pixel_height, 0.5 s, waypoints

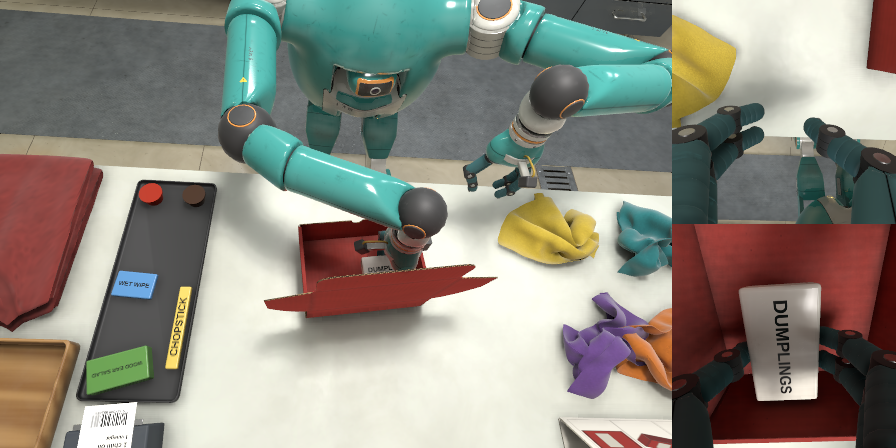R 157 698 243, 1 100 -1, -11 1 99, 51, tips 0 -34 145, 12 34 146, -12 34 146. L 338 606 384, -1 100 -5, -100 0 3, 34, tips 0 26 145, 12 -25 146, -12 -25 147. Base. Camera 742, 6 90 43, 100 -7 0

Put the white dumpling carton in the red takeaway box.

R386271023500500500485t500514497i500489498m500489499 L486186136500500500500t500500500i500500500m500500500 B500500500
